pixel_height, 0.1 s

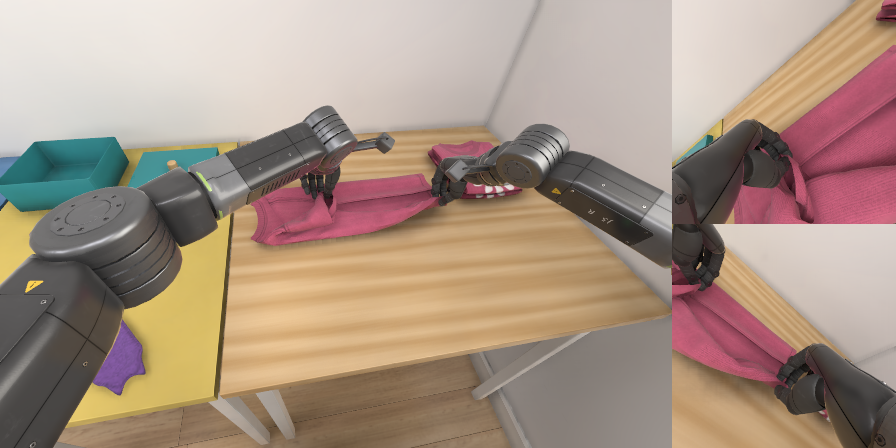R 243 423 472, -2 100 7, -26 -8 96, 0, tips 17 43 123, 23 59 125, 4 56 125, -12 52 122, -28 54 109. L -7 441 496, 1 100 -7, 17 -7 -98, 0, tips 15 -51 119, 22 -59 125, 4 -55 124, -12 -53 122, -28 -55 109. Base. Camera 477, 2 73 68, 100 -3 0

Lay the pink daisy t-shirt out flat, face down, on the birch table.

R442194063499503499500t503529484i497481492m501490495r500500500l500500500 L326195036t504480488i498519492m501505498r500499500 B500500500
